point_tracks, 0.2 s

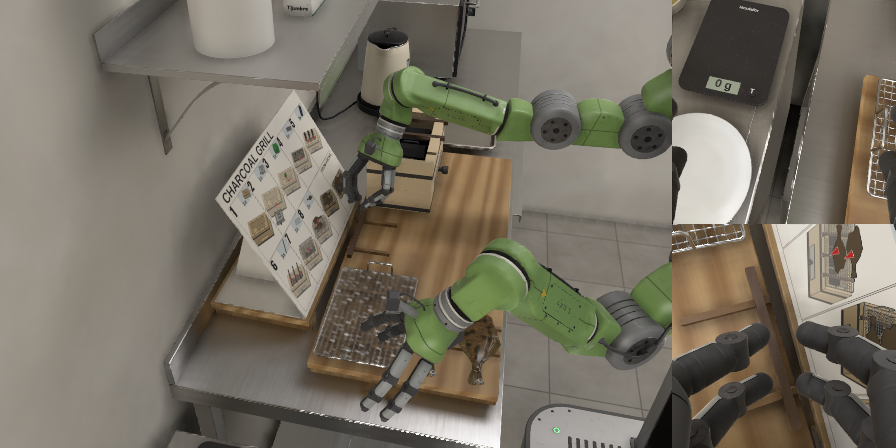R 55 -53 1391, -35 90 27, -86 -42 28, 15, tips 18 -16 146, 18 16 147, -18 16 146, -18 -16 147. L 62 216 974, -63 60 50, 3 -62 78, 126, tips 18 74 147, 18 -74 147, -18 -74 147, -18 74 147. Base. Camera 1866, -2 -78 -62
0: (381.3, 146.9, 1.358)
1: (367.8, 201.8, 1.386)
2: (353.5, 195.0, 1.396)
3: (0.018, -0.016, 0.146)
4: (0.018, 0.016, 0.147)
5: (-0.018, 0.016, 0.146)
6: (-0.018, -0.016, 0.147)
10: (431.6, 324.8, 0.914)
11: (375.2, 329.4, 1.031)
12: (376.8, 406.5, 0.917)
13: (0.018, 0.074, 0.147)
14: (0.018, -0.074, 0.147)
15: (-0.018, -0.074, 0.147)
16: (-0.018, 0.074, 0.147)
base: (0.000, 0.000, 0.000)

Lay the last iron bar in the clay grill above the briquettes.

0: (372.1, 158.0, 1.364)
1: (364.3, 213.7, 1.390)
2: (349.1, 208.5, 1.397)
5: (-0.018, 0.015, 0.146)
6: (-0.018, -0.015, 0.147)
10: (431.5, 324.9, 0.914)
11: (375.2, 329.4, 1.031)
12: (376.8, 406.6, 0.917)
